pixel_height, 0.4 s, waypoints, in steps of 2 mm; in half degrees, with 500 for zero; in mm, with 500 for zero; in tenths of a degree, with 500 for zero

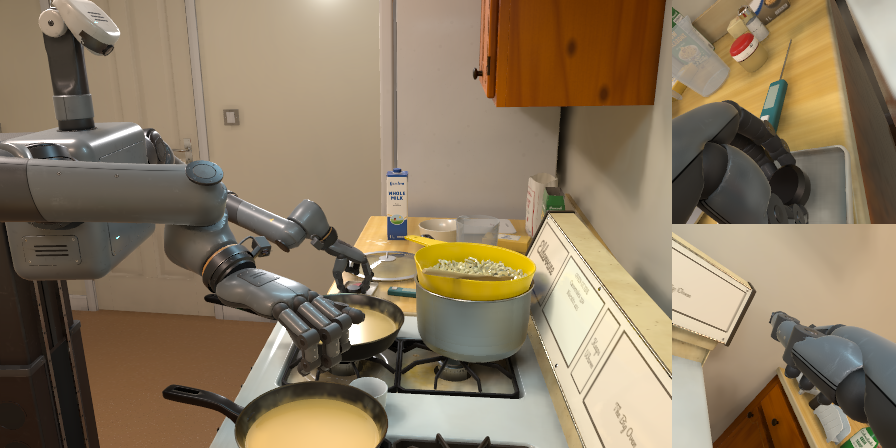R -40 343 600, 30 91 -27, 68 -41 -61, 0, tips 66 95 79, 27 81 104, 6 85 110, -16 79 105. L 24 575 1400, 1 100 0, -97 1 -24, 32, tips 17 -24 123, 26 -72 124, 6 -71 124, -13 -42 57. Base. Camera 1507, -1 28 96, 100 3 0

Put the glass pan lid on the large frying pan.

Rt500500500i500500500m500500500r500500500 L351280476501499501485t501481495i499512497m500510497r500501500
